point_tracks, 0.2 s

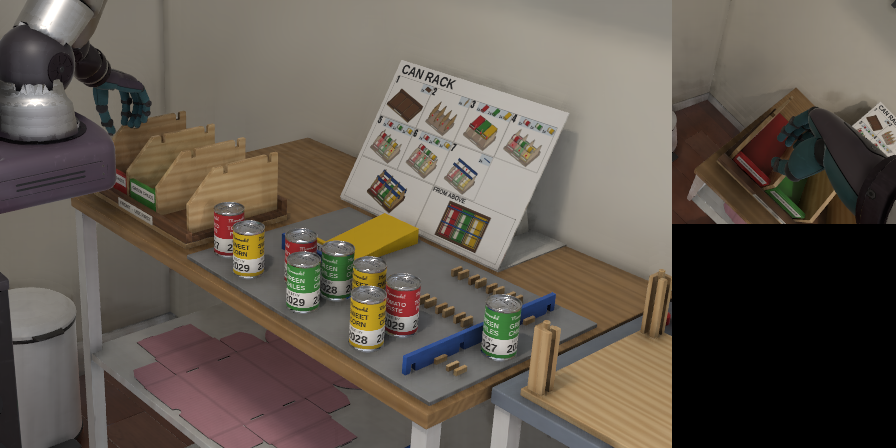R -414 -192 2141, 1 85 52, 55 -44 71, 26, tips 15 26 125, 21 67 126, 4 67 125, -12 67 121, -28 70 110. Base. Camera 1662, 4 -92 -39
0: (110.8, 64.4, 2.078)
1: (109.9, 127.2, 2.124)
2: (126.4, 118.1, 2.157)
3: (0.015, 0.026, 0.125)
4: (0.021, 0.067, 0.126)
5: (0.004, 0.067, 0.125)
6: (-0.012, 0.067, 0.121)
7: (-0.028, 0.070, 0.110)
base: (0.000, 0.000, 0.000)

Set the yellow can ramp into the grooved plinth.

0: (133.6, 60.0, 2.046)
1: (131.2, 124.2, 2.090)
2: (148.4, 115.7, 2.122)
7: (-0.028, 0.070, 0.109)
